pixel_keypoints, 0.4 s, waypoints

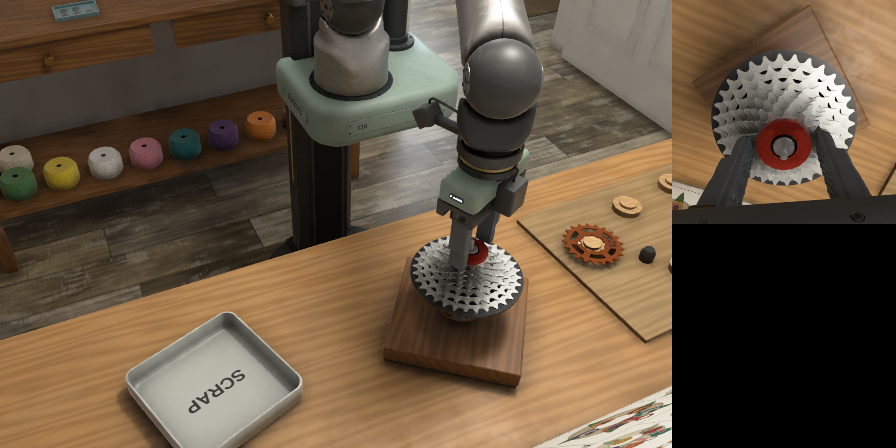R 163 25 817, 0 75 66, 66 -50 56, 50. Base. Camera 711, 0 -75 -66

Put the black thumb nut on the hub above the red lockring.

R663355464646515459647457475
